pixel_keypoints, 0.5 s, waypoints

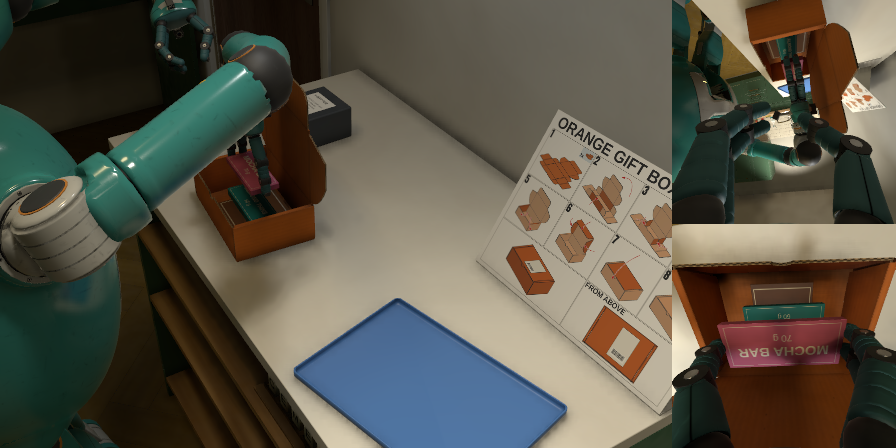R -159 -104 1548, 1 80 60, -45 -53 72, 126, tips 0 -73 145, 12 70 146, -12 69 146. L -279 -320 1607, 38 87 -32, 92 -37 11, 30, tips 0 24 146, 12 -23 147, -12 -23 147. Base. Camera 947, -1 -80 -60

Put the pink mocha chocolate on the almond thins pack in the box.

R412370522429478525403426517t500511503i500493502m500489503 L336180500370245500343260500t500501501i500500500m500500500 B500500500
